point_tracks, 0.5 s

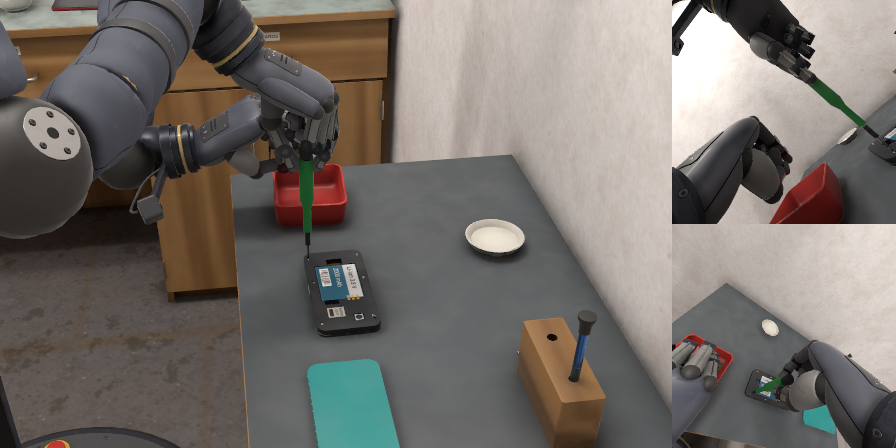R -35 -68 943, 3 85 53, 100 -1 -3, 1, tips 16 37 124, 16 62 125, 7 45 63, -10 43 56, -22 42 51. L -33 -81 1073, 85 29 44, -51 69 52, 0, tips 21 -44 81, 17 -48 124, 6 -44 74, -10 -40 66, -23 -38 60. Base. Camera 1489, -1 -83 -56
0: (296.8, 53.8, 0.880)
1: (292.6, 160.2, 0.943)
2: (312.1, 159.9, 0.943)
3: (0.016, 0.037, 0.124)
4: (0.016, 0.062, 0.125)
5: (0.007, 0.045, 0.063)
6: (-0.010, 0.043, 0.056)
7: (-0.022, 0.042, 0.051)
10: (218.5, 122.4, 1.020)
11: (303.8, 162.2, 1.078)
12: (311.9, 150.3, 1.067)
13: (0.021, -0.044, 0.081)
14: (0.017, -0.048, 0.124)
15: (0.006, -0.044, 0.074)
16: (-0.010, -0.040, 0.066)
17: (-0.023, -0.038, 0.060)
base: (0.000, 0.000, 0.000)

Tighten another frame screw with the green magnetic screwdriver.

0: (297.5, 57.0, 0.883)
1: (292.4, 161.5, 0.949)
2: (309.6, 164.4, 0.943)
3: (0.018, 0.055, 0.117)
4: (0.019, 0.044, 0.119)
6: (-0.010, 0.042, 0.056)
7: (-0.021, 0.041, 0.051)
10: (218.8, 122.6, 1.020)
11: (304.1, 162.3, 1.078)
12: (312.2, 150.4, 1.067)
14: (0.017, -0.048, 0.125)
15: (0.006, -0.044, 0.075)
